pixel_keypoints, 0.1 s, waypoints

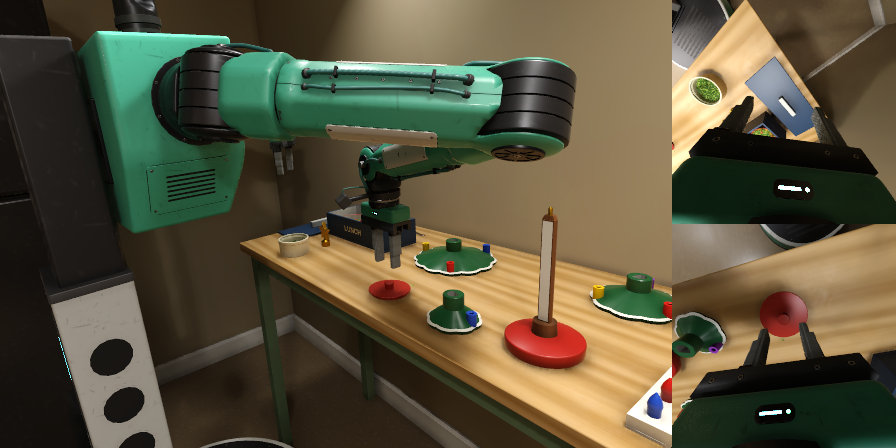R 110 75 881, 9 96 28, -52 -19 83, 44. L -170 -185 1374, 9 96 27, 22 -28 93, 87. Base. Camera 393, -9 -96 -27

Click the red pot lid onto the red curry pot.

R548471497559557496541546497 L444362500454413500443420500 B500500500
